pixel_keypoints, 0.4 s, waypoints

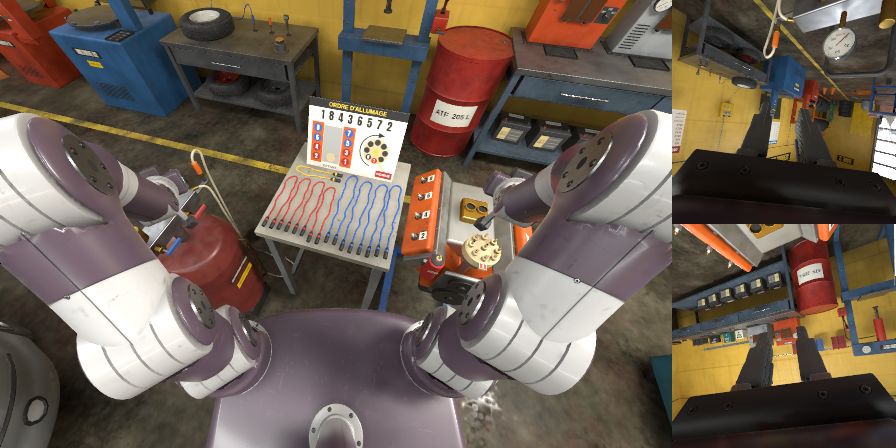R 428 -107 635, 46 -34 82, -85 -45 29, 30. L -428 -113 633, -46 -35 82, -85 45 -28, 30. Base. Head 0 57. Camera 1742, 0 -54 -84

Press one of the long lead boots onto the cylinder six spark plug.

R672449506677439505657428505 L325447507320436506340425506 B599509382
